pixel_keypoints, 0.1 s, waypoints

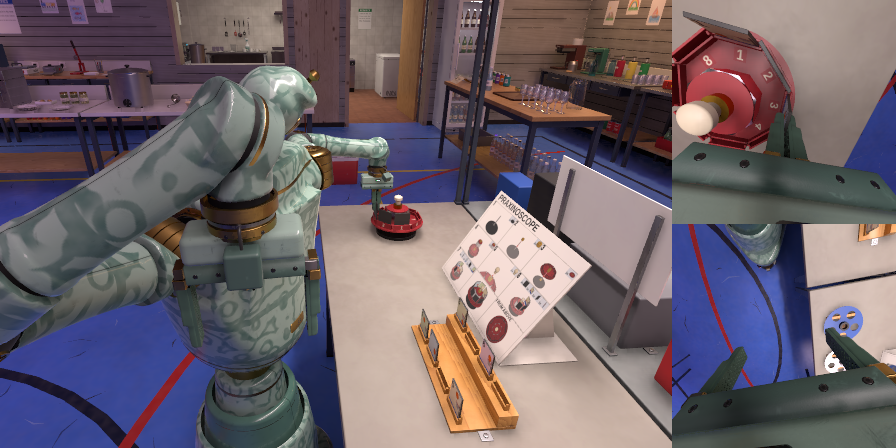R -86 110 446, 1 90 43, 99 -7 12, 110. L 146 -63 1529, 0 93 36, -100 3 -8, 3. Base. Camera 715, 0 -90 -44

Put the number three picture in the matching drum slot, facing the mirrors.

R408502499357662499479643500 L540429495536476500540476499 B500499500
